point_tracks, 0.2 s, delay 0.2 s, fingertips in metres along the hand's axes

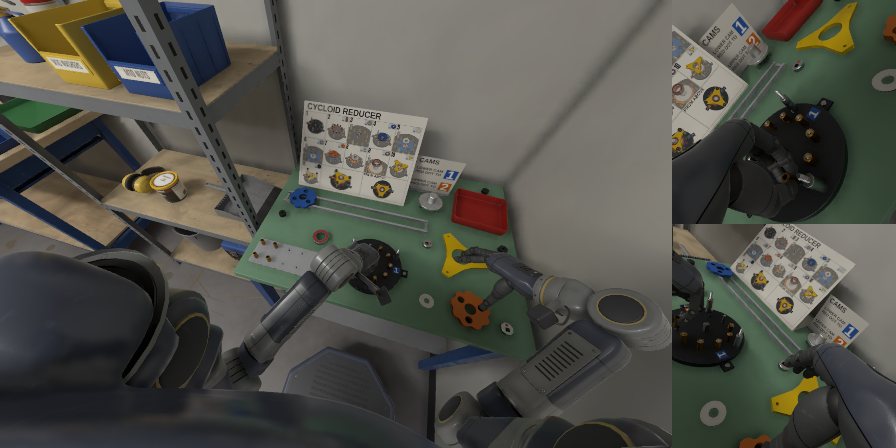R 327 137 538, -23 48 84, -23 -87 44, 96, tips 15 -12 123, 21 106 124, 4 106 125, -13 107 122, -28 104 102. L 79 139 634, 0 59 81, -63 63 -45, 2, tips 15 -38 124, 23 -55 124, 6 -56 126, -10 -43 56, -22 -42 51. Base. Head 16 54. Camera 643, 0 -59 -81
0: (517.1, 263.5, 0.436)
1: (483.6, 305.0, 0.512)
2: (459.9, 257.4, 0.563)
3 thumb: (0.015, -0.012, 0.123)
4 index: (0.021, 0.106, 0.124)
5 middle: (0.004, 0.106, 0.125)
6 ring: (-0.013, 0.107, 0.122)
7 little: (-0.028, 0.104, 0.102)
10: (367.8, 251.7, 0.537)
11: (360.5, 275.0, 0.629)
12: (365.1, 269.3, 0.639)
13 thumb: (0.015, -0.038, 0.124)
14 index: (0.023, -0.055, 0.124)
15 middle: (0.006, -0.056, 0.126)
16 ring: (-0.010, -0.043, 0.056)
17 little: (-0.022, -0.042, 0.051)
base: (0.000, 0.000, 0.000)
head: (0.279, 0.941)

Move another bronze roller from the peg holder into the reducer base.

0: (516.9, 263.4, 0.437)
1: (483.6, 304.9, 0.512)
2: (459.8, 257.3, 0.563)
10: (367.1, 254.3, 0.547)
11: (360.2, 276.7, 0.639)
12: (364.2, 271.6, 0.648)
13 thumb: (0.013, -0.047, 0.120)
14 index: (0.023, -0.053, 0.124)
15 middle: (0.006, -0.048, 0.122)
17 little: (-0.021, -0.041, 0.052)
